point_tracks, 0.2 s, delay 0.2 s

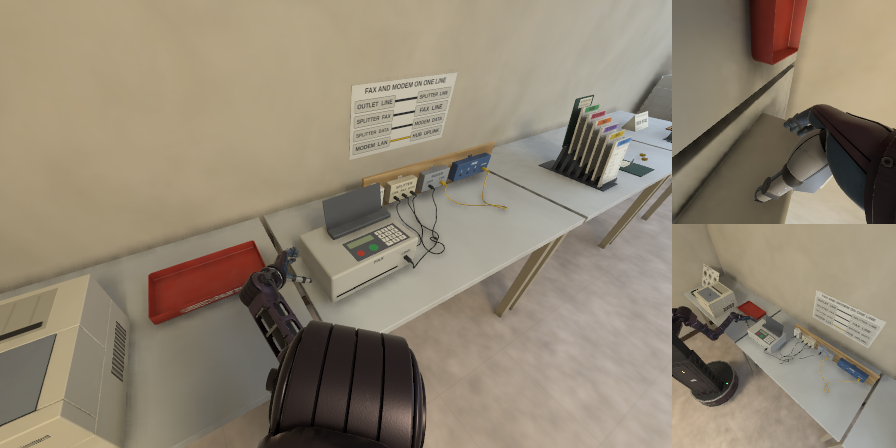R -103 130 783, 72 14 68, -52 -53 66, 81, tips 13 -11 103, 18 88 105, 3 90 105, -11 90 102, -24 88 86. Base. Head -80 39. Camera 678, 0 -78 -63
0: (262.4, 266.4, 0.702)
1: (307.5, 279.5, 0.750)
2: (292.3, 257.1, 0.817)
3: (0.013, -0.011, 0.103)
4: (0.018, 0.088, 0.105)
5: (0.003, 0.090, 0.105)
6: (-0.011, 0.090, 0.102)
7: (-0.024, 0.088, 0.086)
base: (0.000, 0.000, 0.000)
head: (-1.396, 0.674)

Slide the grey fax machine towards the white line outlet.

0: (274.4, 264.8, 0.718)
1: (317.8, 277.1, 0.768)
2: (301.5, 255.7, 0.834)
4: (0.017, 0.089, 0.104)
5: (0.003, 0.089, 0.105)
6: (-0.010, 0.091, 0.102)
7: (-0.023, 0.087, 0.087)
